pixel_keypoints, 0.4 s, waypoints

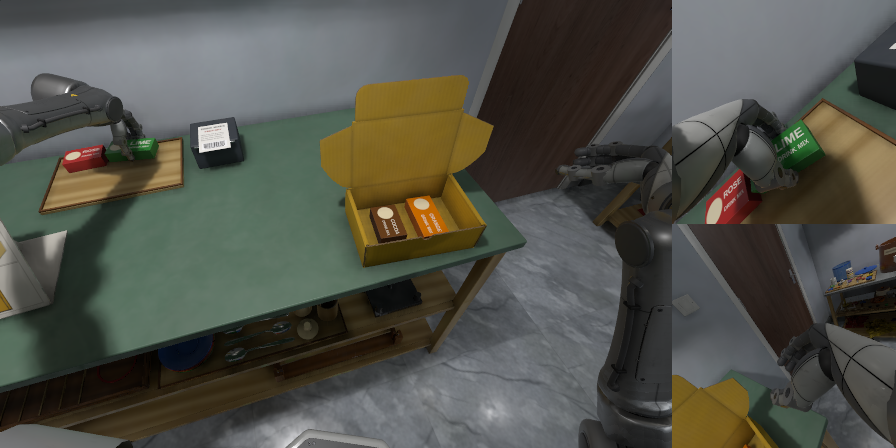R 394 -100 524, -50 -23 83, 82 -43 38, 37, tips 14 24 134, 25 77 135, 6 78 136, -11 78 131. L -545 -205 866, 0 65 76, 12 76 -64, 51, tips 13 -17 134, 24 -83 135, 7 -84 136, -11 -84 131. Base. Camera 559, 0 -65 -76

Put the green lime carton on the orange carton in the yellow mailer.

R839418496728418495748398498t500500500m500500500r500501500 L267296386287378395298359392t503463490i499521495m500514497r500506499 B500500500
